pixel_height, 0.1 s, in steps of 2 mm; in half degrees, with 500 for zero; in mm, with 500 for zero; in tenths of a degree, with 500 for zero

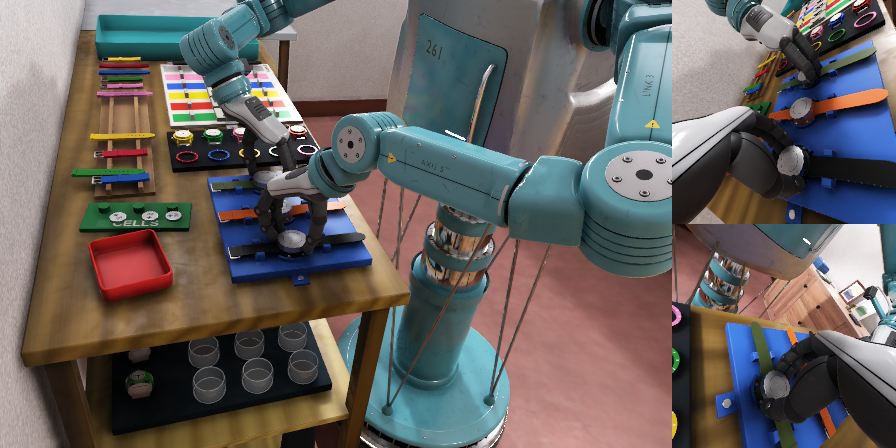R -71 459 784, 0 100 0, 87 0 -50, 40, tips 17 18 124, 24 73 125, 6 74 125. L -15 461 615, 0 100 0, 86 0 -50, 40, tips 13 -19 124, 25 -74 126, 7 -74 125. Base. Camera 1297, 6 57 82, 99 -11 0

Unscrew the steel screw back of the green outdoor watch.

R265173419501524500503t499499500i500503500m500503500 L291236418500523500503t501501500i500497500m500498500
